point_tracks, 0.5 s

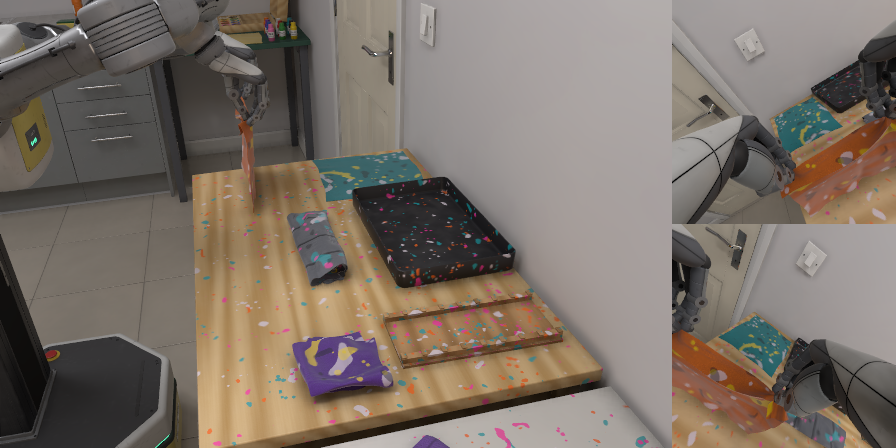R -188 -229 1250, 0 87 50, 98 -11 19, 0, tips 18 49 133, 26 59 136, 7 57 135, -11 53 131. L -228 -315 1405, 3 93 36, -98 11 -19, 0, tips 18 -46 133, 26 -58 136, 7 -58 135, -11 -52 132. Base. Camera 1427, -4 -87 -49
0: (242.6, 59.2, 1.190)
1: (242.2, 116.1, 1.248)
2: (251.6, 115.4, 1.252)
3: (0.018, 0.049, 0.133)
4: (0.026, 0.059, 0.136)
5: (0.007, 0.057, 0.135)
6: (-0.011, 0.053, 0.131)
10: (235.2, 39.6, 1.361)
11: (235.9, 92.1, 1.403)
12: (244.2, 91.5, 1.406)
13: (0.018, -0.046, 0.133)
14: (0.026, -0.058, 0.136)
15: (0.007, -0.058, 0.135)
16: (-0.011, -0.052, 0.132)
base: (0.000, 0.000, 0.000)

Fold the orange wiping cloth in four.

0: (273.6, 81.6, 1.225)
1: (271.2, 135.9, 1.282)
2: (280.3, 135.3, 1.286)
3: (0.020, 0.072, 0.121)
4: (0.022, 0.043, 0.128)
5: (0.006, 0.050, 0.131)
10: (263.0, 59.5, 1.396)
11: (262.1, 110.1, 1.437)
12: (270.2, 109.6, 1.441)
13: (0.019, -0.064, 0.126)
14: (0.022, -0.045, 0.131)
15: (0.006, -0.053, 0.133)
